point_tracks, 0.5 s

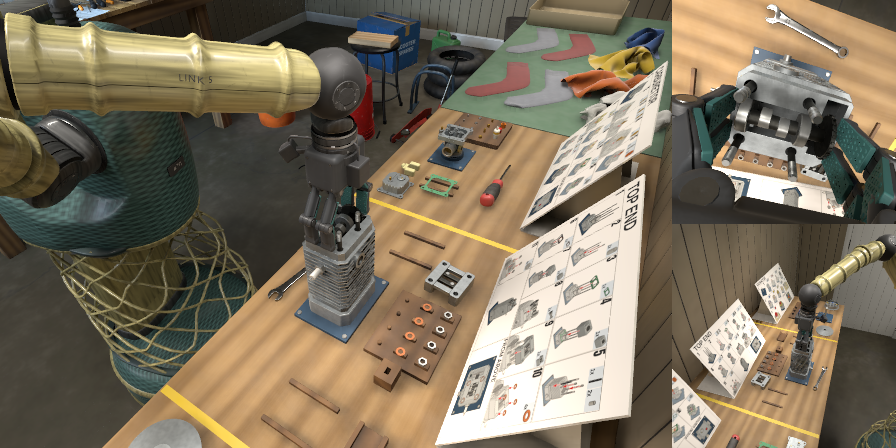R 4 -3 683, 4 75 66, 55 -57 61, 92. Base. Camera 655, -4 -75 -66
0: (334.5, 158.0, 0.604)
1: (317.8, 241.5, 0.649)
2: (355.2, 202.6, 0.718)
base: (0.000, 0.000, 0.000)

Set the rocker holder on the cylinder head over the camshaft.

0: (334.3, 148.9, 0.595)
1: (316.1, 235.7, 0.637)
2: (356.6, 194.3, 0.710)
